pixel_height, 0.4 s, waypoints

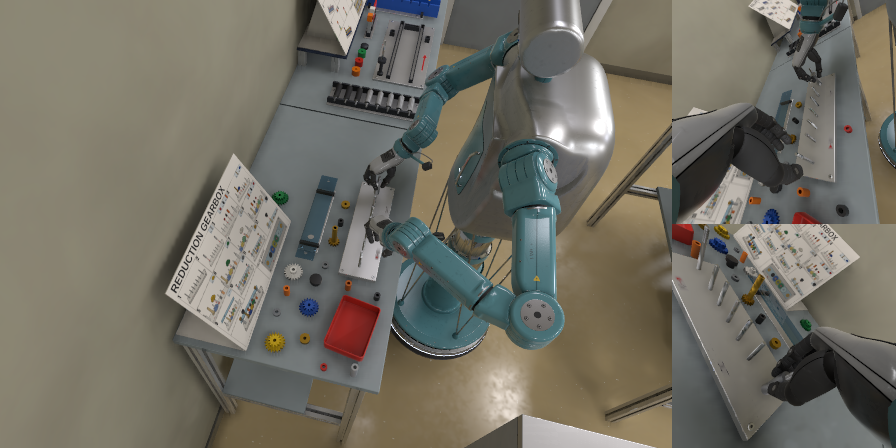R 188 1120 918, -4 100 -3, -98 -4 -20, 9, tips 15 31 124, 22 53 126, 4 57 125. L 164 1001 621, 0 100 0, 45 0 -89, 34, tips 15 -22 124, 21 -71 125, 4 -72 125. Base. Camera 1180, 4 82 56, 100 -5 0

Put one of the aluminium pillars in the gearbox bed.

R377184059500501500501t500498500i500501500m500501499 L377255170500495500501t500501500i500500500m500500500
